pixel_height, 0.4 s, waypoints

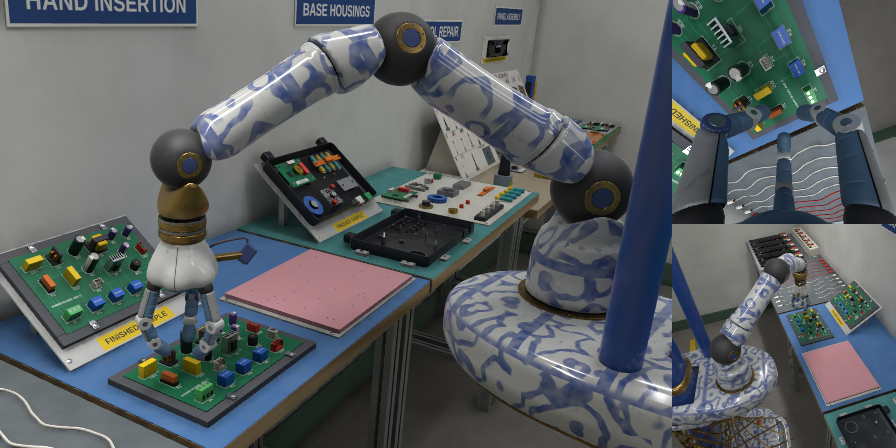R -179 444 812, 0 100 0, -1 0 -100, 35, tips 0 -27 147, 22 13 147, -22 13 147. Base. Camera 510, 2 31 95, 100 -5 0

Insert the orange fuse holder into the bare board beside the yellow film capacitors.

R237315105500500500545t500479500i520511500m481511500 B500500500
